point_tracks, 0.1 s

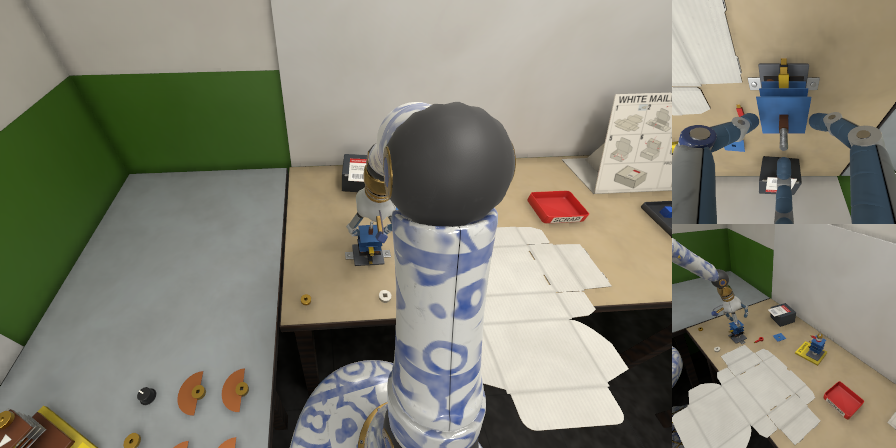R 86 -2 791, -2 44 90, -90 -41 18, 65, tips 0 -40 146, 35 20 147, -35 20 146. Base. Head -15 47. Camera 690, 0 -68 -73
0: (375.7, 197.7, 0.684)
1: (384.9, 229.3, 0.784)
2: (353.9, 215.5, 0.799)
3: (0.000, -0.040, 0.146)
4: (0.035, 0.020, 0.147)
5: (-0.035, 0.020, 0.146)
base: (0.000, 0.000, 0.000)
head: (-0.258, 0.822)

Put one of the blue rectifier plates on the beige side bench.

0: (375.7, 199.5, 0.687)
1: (384.9, 230.8, 0.787)
2: (353.9, 217.0, 0.803)
3: (0.000, -0.041, 0.146)
4: (0.036, 0.020, 0.146)
5: (-0.036, 0.020, 0.146)
